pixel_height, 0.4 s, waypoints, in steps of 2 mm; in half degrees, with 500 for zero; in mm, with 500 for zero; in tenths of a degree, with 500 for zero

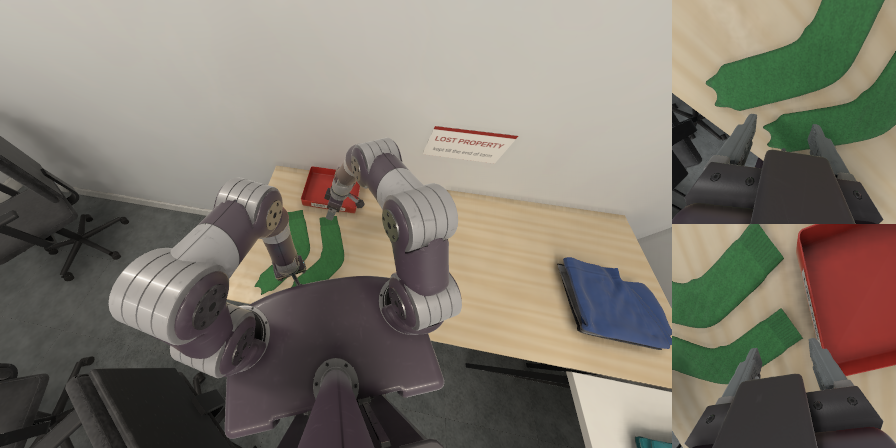R -15 788 498, -21 98 5, 28 1 96, 69. L -163 815 238, -10 99 10, 93 5 36, 75. Base. Camera 1660, 0 88 48, 100 0 0

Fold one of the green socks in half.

R329211425501477498494 L292280416495477494501 B500500500
